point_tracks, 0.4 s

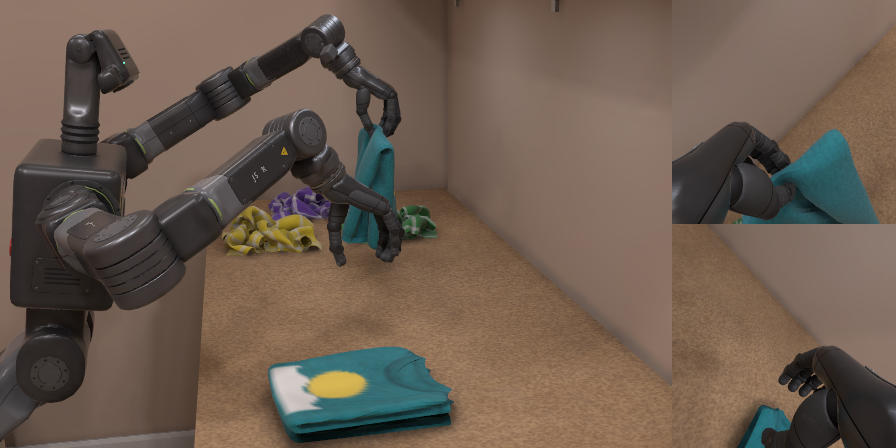R 39 46 1293, 4 96 27, 93 -13 35, 52, tips 15 13 124, 21 80 125, 4 80 125, -13 81 122, -27 83 110. L 84 -181 1690, 4 96 27, -100 2 8, 4, tips 13 -39 123, 21 -58 126, 4 -58 125, -13 -53 123, -28 -54 109. Base. Camera 576, -4 -96 -27
0: (358.4, 177.0, 1.260)
1: (339.0, 256.7, 1.281)
2: (381.9, 249.8, 1.306)
3: (0.015, 0.013, 0.124)
4: (0.021, 0.080, 0.125)
5: (0.004, 0.080, 0.125)
6: (-0.013, 0.081, 0.122)
7: (-0.027, 0.083, 0.110)
10: (375.4, 72.8, 1.658)
11: (370.7, 133.2, 1.691)
12: (382.8, 132.9, 1.689)
13: (0.013, -0.039, 0.123)
14: (0.021, -0.058, 0.126)
15: (0.004, -0.058, 0.125)
16: (-0.013, -0.053, 0.123)
17: (-0.028, -0.054, 0.109)
base: (0.000, 0.000, 0.000)

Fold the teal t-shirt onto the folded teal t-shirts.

0: (358.1, 177.0, 1.261)
1: (339.0, 256.6, 1.281)
2: (381.7, 249.7, 1.306)
3: (0.015, 0.014, 0.124)
4: (0.021, 0.081, 0.125)
10: (384.3, 72.0, 1.661)
11: (380.6, 132.4, 1.693)
12: (390.4, 131.9, 1.695)
13: (0.017, -0.057, 0.116)
14: (0.020, -0.045, 0.121)
15: (0.004, -0.051, 0.122)
16: (-0.012, -0.052, 0.121)
